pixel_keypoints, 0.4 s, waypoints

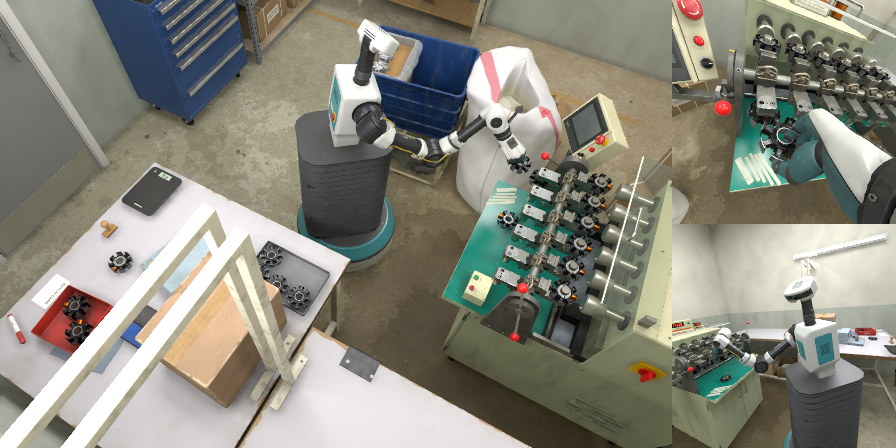R 735 -270 1936, 26 36 90, 56 70 -45, 13, tips 15 27 124, 15 64 125, 6 45 62, -10 43 56, -22 41 51. Base. Camera 2469, 0 -53 -85

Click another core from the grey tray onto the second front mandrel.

R691398470689420468691425470t503530489i506470487m500500500r500500500l500500500 B500500500
